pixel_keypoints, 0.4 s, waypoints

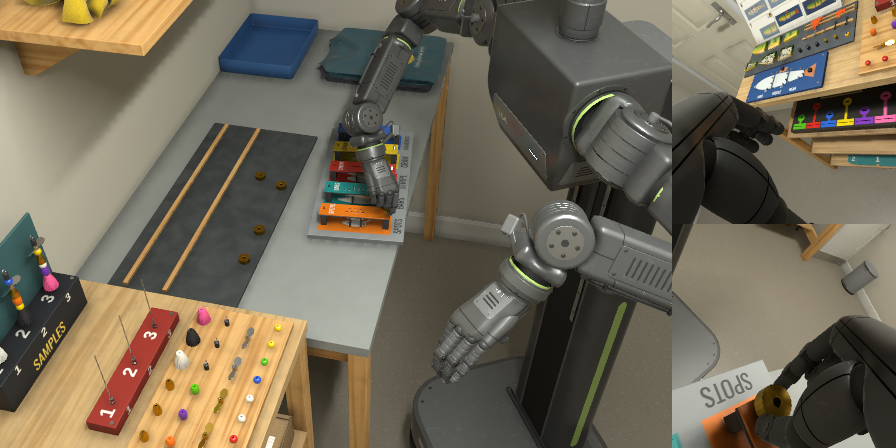R 111 -37 1643, 2 74 68, 41 61 -68, 11, tips 12 23 104, 13 55 105, 5 38 52, -9 35 47, -18 35 43. L 174 164 962, 2 74 67, 90 -31 31, 81, tips 13 10 103, 18 -89 104, 3 -90 105, -11 -90 102, -24 -88 86. Base. Camera 1963, -2 -74 -67

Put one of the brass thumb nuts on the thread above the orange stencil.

R551409500550468499548478503t502512497i501489497m500500500r500500500l500500500 L643592500665667500600708500
